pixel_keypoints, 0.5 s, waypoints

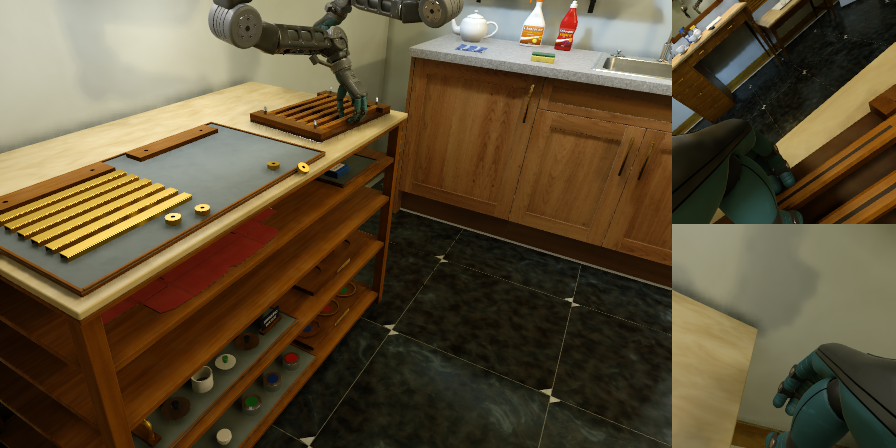R -53 -618 1710, -5 86 50, -67 -40 62, 26, tips 15 27 124, 24 67 125, 6 67 125, -10 40 66. L 38 -327 1460, -13 81 57, -80 -42 42, 24, tips 15 -25 124, 23 -62 124, 5 -66 124, -10 -40 66. Base. Camera 1295, 5 -87 -50

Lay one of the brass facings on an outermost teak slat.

R486188500490244498479240502i500500500m500499500r500500499 L512257462499314465514322462t500499500i501494502m501499501r500500500 B500500500
